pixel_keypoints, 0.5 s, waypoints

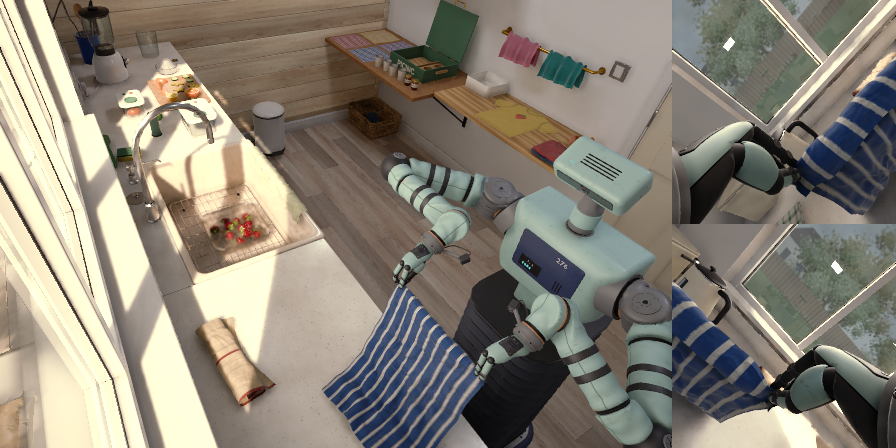R 167 152 1135, -35 80 49, -79 4 -62, 0, tips 13 31 105, 18 41 105, 2 39 105. L 312 324 959, -34 80 49, 79 -4 61, 0, tips 14 -29 104, 18 -40 105, 3 -36 104. Base. Camera 2063, 6 -74 -67

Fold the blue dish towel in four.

R588494465568551464563552464t502522490i498487494m502494497 L682625457651685456646688455t501481492i498514493m501504498 B500500500
